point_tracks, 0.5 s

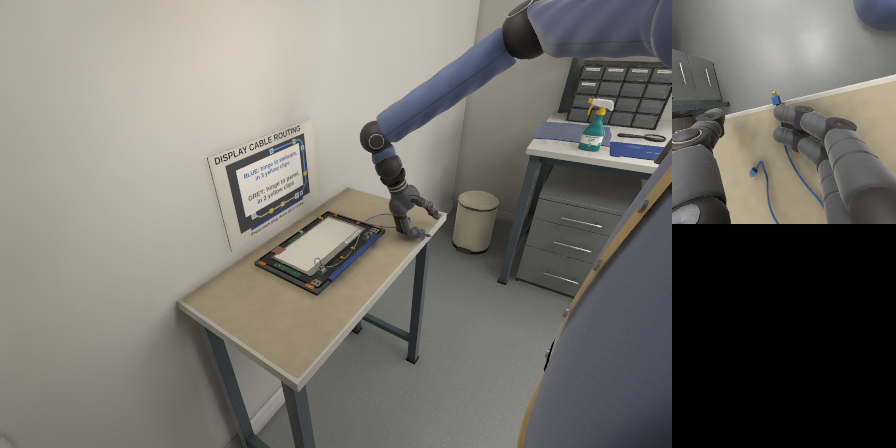R 271 25 1147, 45 74 50, -73 63 -27, 65, tips 0 -91 176, 15 -4 167, -15 -3 167. Base. Camera 1468, -5 -85 -52
0: (404.6, 202.7, 1.087)
1: (425.8, 222.6, 1.158)
2: (408.7, 238.8, 1.136)
3: (0.000, -0.091, 0.176)
4: (0.015, -0.004, 0.167)
5: (-0.015, -0.003, 0.167)
base: (0.000, 0.000, 0.000)

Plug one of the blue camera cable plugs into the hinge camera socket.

0: (412.0, 205.2, 1.076)
1: (434.5, 226.3, 1.140)
2: (415.4, 242.1, 1.122)
3: (0.000, -0.090, 0.176)
5: (-0.015, -0.003, 0.168)
